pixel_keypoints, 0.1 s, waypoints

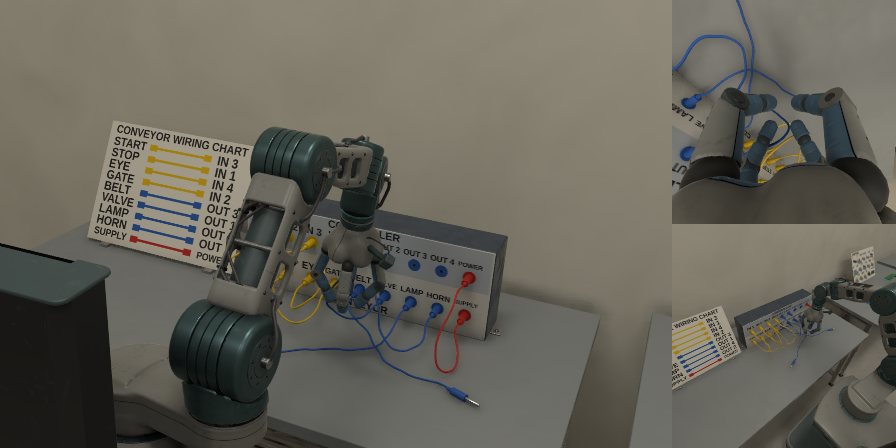R 17 137 1479, -12 86 49, -98 -19 9, 34, tips 0 -26 158, 26 0 157, 0 26 158, -27 0 157. Base. Camera 1625, 5 -92 -38

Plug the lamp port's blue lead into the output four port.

R483532510492616511460615501t500499499i500500500m500500500r500500500 B500500501
